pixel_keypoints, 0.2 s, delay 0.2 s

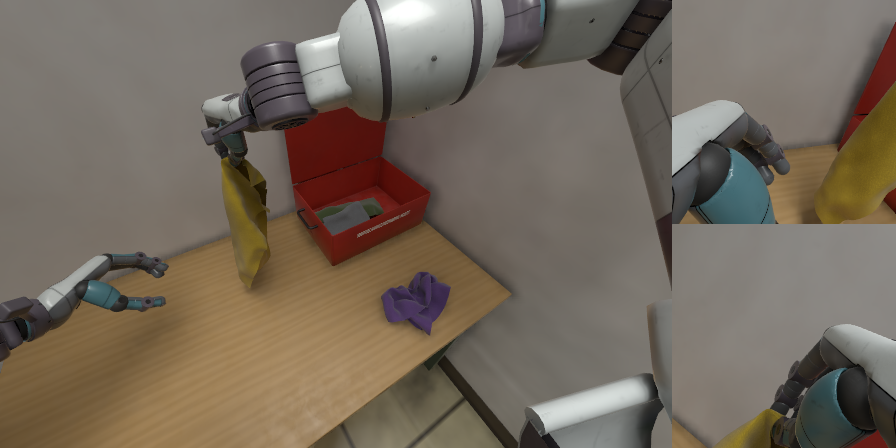R -213 -138 533, -24 48 84, -64 -73 24, 0, tips 21 52 151, 31 69 154, 6 66 153. L -387 129 557, 64 28 72, 38 69 -61, 61, tips 21 -17 153, 30 -99 155, 5 -98 155. Base. Head -12 45. Camera 1546, 0 -71 -71

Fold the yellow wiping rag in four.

R387323506397402505392392506t503522491i498483493m500495498 L245577500319614496321564503t500500500i500501500m500500500 B500500500
